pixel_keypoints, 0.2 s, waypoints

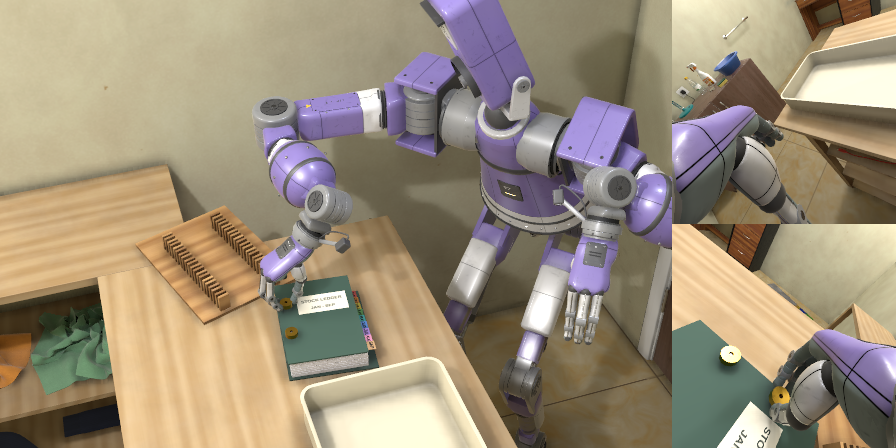R -100 151 1924, 3 79 62, -94 24 -25, 17, tips 14 29 124, 24 62 125, 6 60 125, -10 43 56. L 413 150 1675, 3 78 62, 33 -60 73, 96, tips 15 12 123, 21 -106 124, 4 -106 125, -13 -107 122. Base. Camera 1378, -4 -78 -62

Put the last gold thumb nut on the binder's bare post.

R443543500453610499443615501t501505499i500498500m500498499r500500500 L747551500 B500500500
